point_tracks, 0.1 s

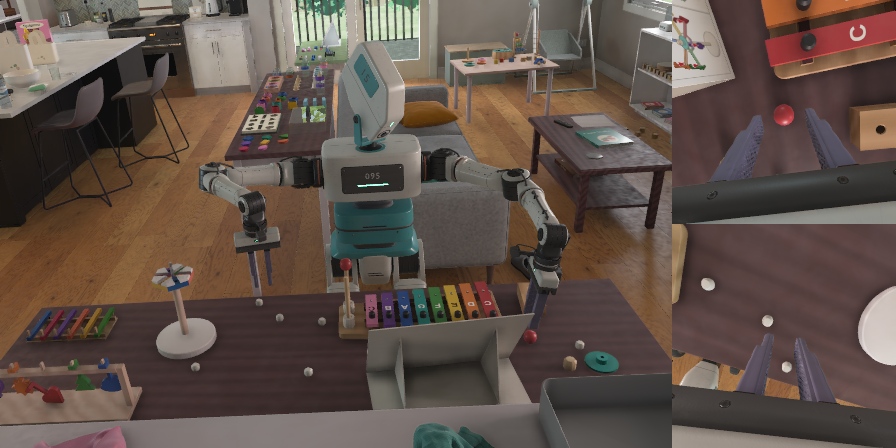R -219 173 1792, 7 89 44, -98 14 -13, 29. L 541 258 1655, -7 89 46, 7 -46 89, 57. Base. Camera 1830, -7 -89 -45
0: (257.2, 245.5, 1.739)
1: (270.3, 279.2, 1.795)
2: (254.1, 281.7, 1.789)
10: (539.9, 279.5, 1.599)
11: (527.1, 307.9, 1.689)
12: (533.2, 324.4, 1.620)
base: (0.000, 0.000, 0.000)

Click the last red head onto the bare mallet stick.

0: (257.2, 245.5, 1.739)
1: (270.3, 279.3, 1.796)
2: (254.1, 281.8, 1.789)
10: (540.8, 284.3, 1.604)
11: (527.9, 312.4, 1.694)
12: (534.2, 329.0, 1.625)
